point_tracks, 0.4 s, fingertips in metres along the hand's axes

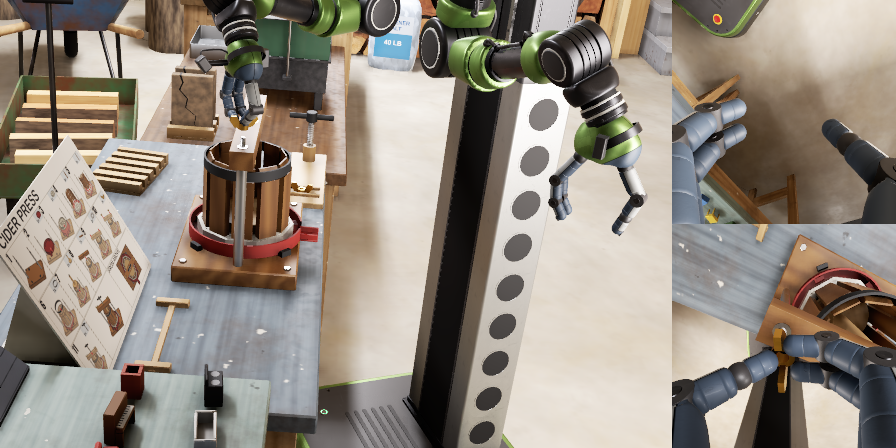R -167 -179 1640, -6 90 42, -49 -40 78, 6, tips 0 -13 129, 12 8 130, -12 12 130. L 367 -12 1320, -8 89 44, 84 30 -45, 63, tips 0 41 145, 12 -39 146, -12 -39 146. Base. Camera 905, 8 -89 -44
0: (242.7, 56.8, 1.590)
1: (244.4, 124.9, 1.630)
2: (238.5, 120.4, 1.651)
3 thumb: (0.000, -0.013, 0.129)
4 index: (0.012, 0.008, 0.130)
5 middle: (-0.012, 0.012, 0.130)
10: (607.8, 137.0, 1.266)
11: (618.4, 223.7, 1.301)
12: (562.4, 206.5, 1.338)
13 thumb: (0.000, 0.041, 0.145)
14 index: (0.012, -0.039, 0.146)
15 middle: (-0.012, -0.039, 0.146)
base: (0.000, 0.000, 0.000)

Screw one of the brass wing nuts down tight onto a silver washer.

0: (242.7, 62.1, 1.591)
1: (243.8, 129.7, 1.632)
2: (239.2, 126.3, 1.648)
3 thumb: (0.000, -0.008, 0.126)
4 index: (0.012, 0.006, 0.130)
5 middle: (-0.012, 0.008, 0.128)
10: (608.0, 136.5, 1.267)
11: (618.5, 223.2, 1.301)
12: (562.5, 206.0, 1.339)
14 index: (0.012, -0.040, 0.146)
15 middle: (-0.012, -0.040, 0.146)
